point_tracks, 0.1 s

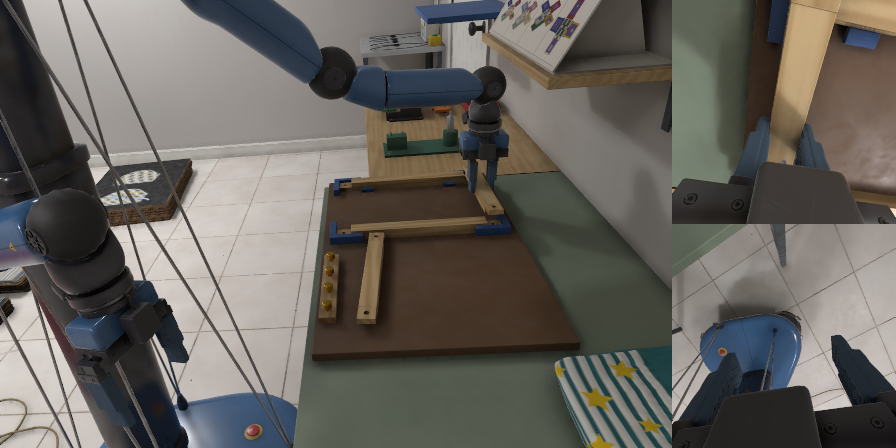R -229 196 617, 23 88 42, -36 48 -80, 94. L 327 -87 1122, 9 87 48, -100 6 7, 29. Base. Camera 555, -9 -87 -48
0: (109.2, 303.1, 0.566)
1: (178.0, 350.0, 0.663)
2: (117.4, 418.1, 0.572)
10: (483.3, 133.1, 1.064)
11: (469.3, 185.0, 1.123)
12: (491.5, 183.5, 1.120)
base: (0.000, 0.000, 0.000)

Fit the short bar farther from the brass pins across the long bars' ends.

0: (108.6, 303.2, 0.566)
1: (177.7, 350.1, 0.663)
2: (116.9, 418.3, 0.572)
10: (483.6, 134.3, 1.064)
11: (476.1, 185.3, 1.124)
12: (485.1, 184.7, 1.123)
